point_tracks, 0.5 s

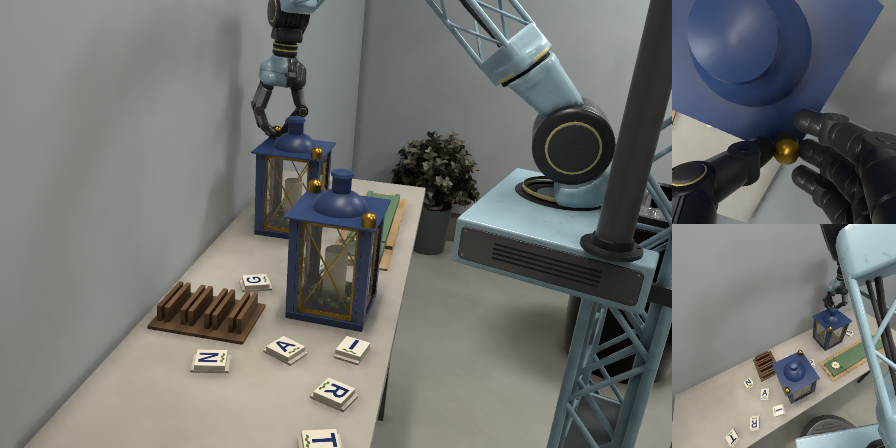R -145 -242 1652, -12 93 35, -97 -3 -26, 21, tips 0 -21 176, 30 18 177, 0 23 178, -30 19 178. Camera 651, 7 -92 -38
0: (281.3, 77.5, 1.609)
1: (284.8, 126.5, 1.657)
2: (268.6, 125.4, 1.646)
3: (0.000, -0.021, 0.176)
4: (0.030, 0.018, 0.177)
5: (0.000, 0.023, 0.178)
6: (-0.030, 0.019, 0.178)

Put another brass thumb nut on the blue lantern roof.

0: (281.4, 78.1, 1.607)
1: (281.8, 127.2, 1.651)
2: (271.7, 125.5, 1.653)
3: (0.000, -0.018, 0.175)
5: (0.000, 0.016, 0.176)
6: (-0.030, 0.020, 0.177)
